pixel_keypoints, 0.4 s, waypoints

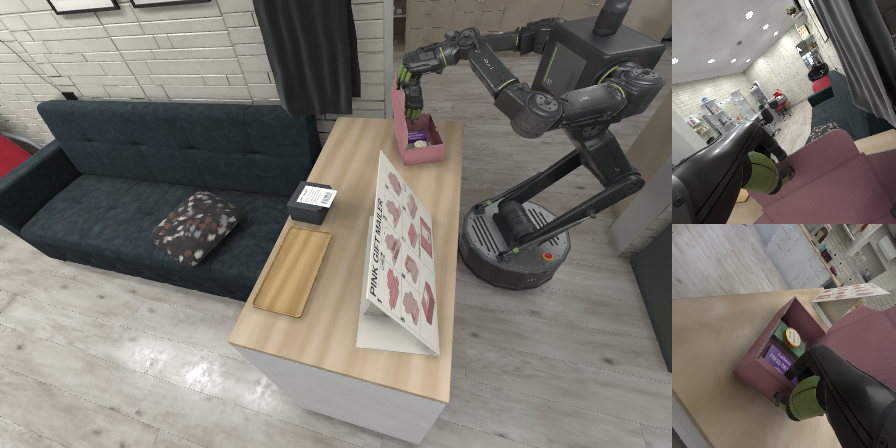R 308 -412 1245, -2 66 75, 4 75 -66, 0, tips 15 36 124, 17 54 125, 7 45 62, -10 42 56, -22 42 51. L 213 -452 1017, -38 54 75, 93 22 31, 0, tips 15 -39 124, 17 -52 125, 6 -45 62, -11 -42 56, -22 -42 51. Base. Camera 761, -13 -64 -75

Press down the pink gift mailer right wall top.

R581307507574348507575352507t502522491i503479490m500500500r500500500l501500500 L593249510568296501564292498t503477491i504518492m500500500r500500500l500500500 B500500500
